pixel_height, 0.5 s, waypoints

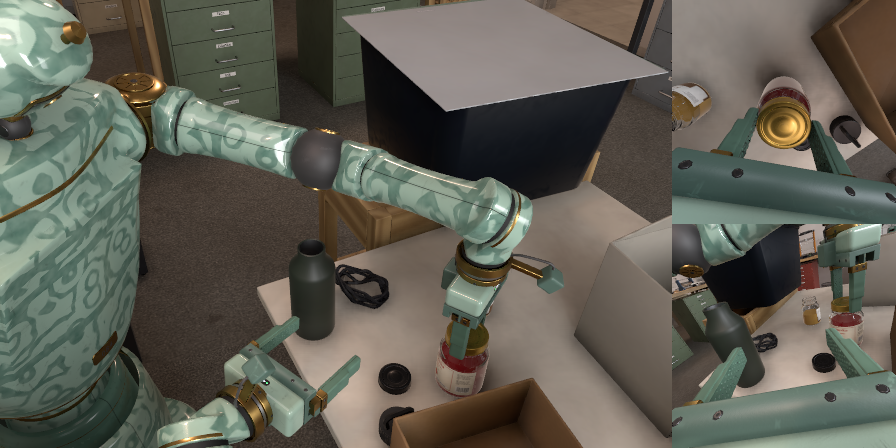R -18 594 495, 63 9 77, 77 1 -63, 95. L 189 618 538, 1 100 0, -55 0 -83, 59. Camera 723, 0 62 79, 100 0 0

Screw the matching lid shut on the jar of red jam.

R320345130 L467333104500500500533
